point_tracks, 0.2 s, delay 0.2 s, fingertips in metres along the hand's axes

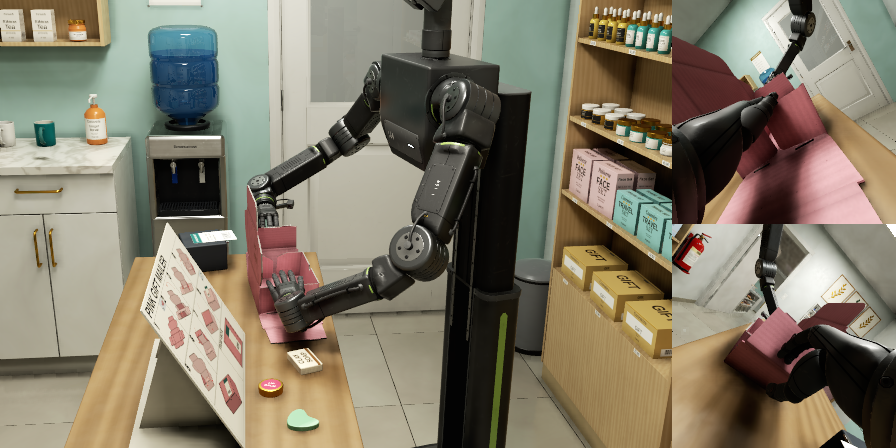R -165 48 2001, 9 96 -26, 15 -27 -95, 37, tips 13 15 104, 20 64 105, 5 64 105, -8 34 55, -18 33 50. L -98 193 1775, -1 54 84, 25 82 -52, 23, tips 40 -89 62, 23 -121 81, 4 -129 86, -15 -122 82, -33 -103 72. Base. Camera 768, 1 -95 -32
0: (269.1, 197.7, 2.032)
1: (271.2, 244.0, 2.028)
2: (272.7, 238.7, 1.974)
3 thumb: (0.013, 0.015, 0.104)
4 index: (0.020, 0.064, 0.105)
5 middle: (0.005, 0.064, 0.105)
6 ring: (-0.008, 0.034, 0.055)
7 little: (-0.018, 0.033, 0.050)
10: (290.7, 281.8, 1.674)
11: (295.0, 314.4, 1.764)
12: (290.8, 298.3, 1.786)
13 thumb: (0.040, -0.089, 0.062)
14 index: (0.023, -0.121, 0.081)
15 middle: (0.004, -0.129, 0.086)
16 ring: (-0.015, -0.122, 0.082)
17 little: (-0.033, -0.103, 0.072)
base: (0.000, 0.000, 0.000)

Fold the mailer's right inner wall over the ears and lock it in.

0: (269.1, 206.2, 1.981)
1: (272.0, 253.7, 1.973)
2: (274.5, 247.6, 1.920)
6 ring: (-0.008, 0.033, 0.056)
7 little: (-0.017, 0.033, 0.050)
10: (291.2, 286.5, 1.679)
11: (296.6, 319.8, 1.767)
12: (291.8, 302.3, 1.792)
13 thumb: (0.045, -0.085, 0.066)
17 little: (-0.036, -0.096, 0.077)
